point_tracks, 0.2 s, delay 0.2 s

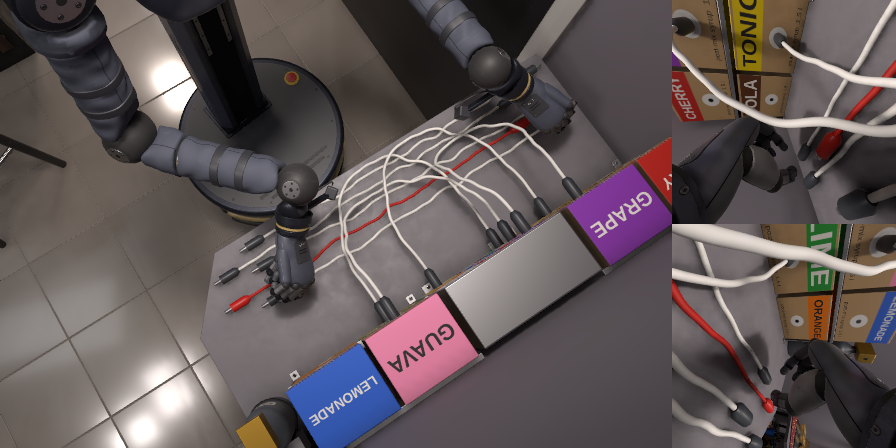R -112 121 1066, -58 54 61, 54 82 -21, 15, tips 15 26 124, 15 68 125, 6 44 74, -10 40 66, -21 39 59. L 438 -224 1134, 61 -21 77, -55 -81 21, 14, tips 15 -26 124, 15 -67 125, 6 -44 74, -10 -40 66, -22 -40 59. Camera 1117, 0 -20 -98
0: (310.5, 254.8, 0.992)
1: (270.8, 279.3, 1.070)
2: (280.3, 294.8, 1.062)
3: (0.015, 0.026, 0.124)
4: (0.015, 0.068, 0.125)
5: (0.006, 0.044, 0.074)
6: (-0.010, 0.040, 0.066)
7: (-0.021, 0.039, 0.059)
10: (533.1, 115.2, 1.042)
11: (548.0, 104.8, 1.138)
12: (558.8, 117.9, 1.131)
13: (0.015, -0.026, 0.124)
14: (0.015, -0.067, 0.125)
15: (0.006, -0.044, 0.074)
16: (-0.010, -0.040, 0.066)
17: (-0.022, -0.040, 0.059)

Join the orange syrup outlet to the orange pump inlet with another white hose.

0: (311.7, 255.7, 0.995)
1: (272.0, 280.0, 1.073)
2: (281.6, 295.6, 1.065)
5: (0.006, 0.044, 0.075)
6: (-0.010, 0.040, 0.065)
10: (532.6, 115.8, 1.045)
11: (547.5, 105.4, 1.141)
12: (558.2, 118.4, 1.134)
14: (0.015, -0.068, 0.125)
15: (0.006, -0.043, 0.074)
17: (-0.022, -0.040, 0.060)
